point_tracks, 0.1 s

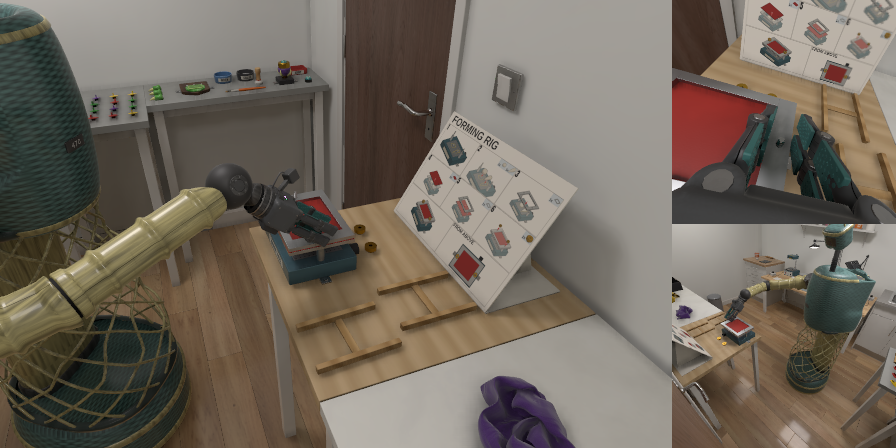R -31 11 1045, 73 35 59, 36 54 -76, 29. Base. Camera 706, 0 -83 -55
0: (275.6, 207.3, 0.974)
1: (316.7, 221.9, 1.064)
2: (324.5, 234.4, 1.026)
base: (0.000, 0.000, 0.000)

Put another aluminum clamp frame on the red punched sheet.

0: (275.7, 207.1, 0.975)
1: (315.7, 220.2, 1.070)
2: (325.7, 236.2, 1.021)
